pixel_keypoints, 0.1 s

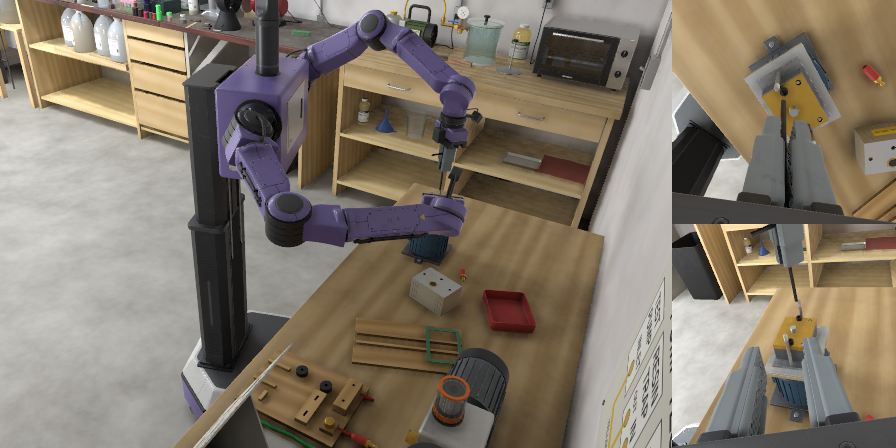R 257 -62 1383, 11 -23 97, 99 12 -9, 29. L 302 -162 1542, -6 84 54, 35 52 -78, 8. Base. Camera 934, 6 -85 -53

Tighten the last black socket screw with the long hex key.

R605476500 L614352500610413504603411496 B500500500
